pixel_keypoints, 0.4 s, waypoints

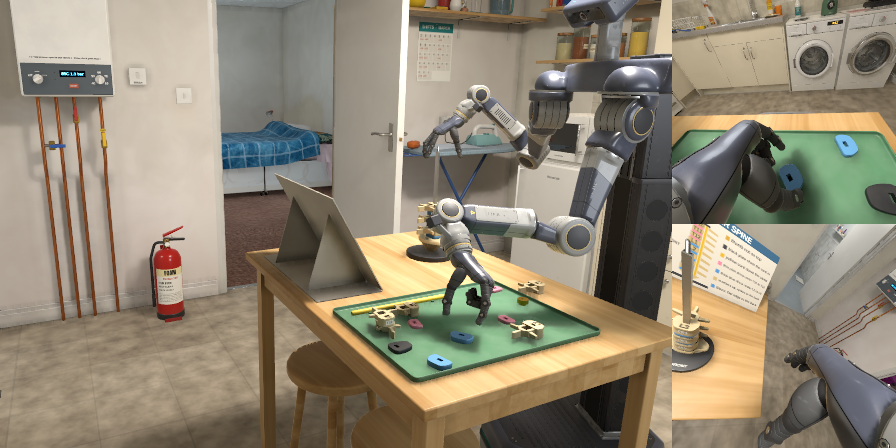R 377 -242 1938, -1 97 24, -100 0 -5, 96, tips 15 -12 123, 21 106 124, 4 106 125, -13 107 122, -28 104 102. L 272 192 1178, -31 94 -14, -77 -16 62, 41, tips 15 -9 125, 15 -84 125, 6 -44 74, -10 -40 66, -21 -39 60. Base. Camera 1275, 1 -97 -25

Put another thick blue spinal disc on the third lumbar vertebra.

R608344500622396500589396500 L640582510613656507635666512t500500500i500500500m500500500r500500500l500500500
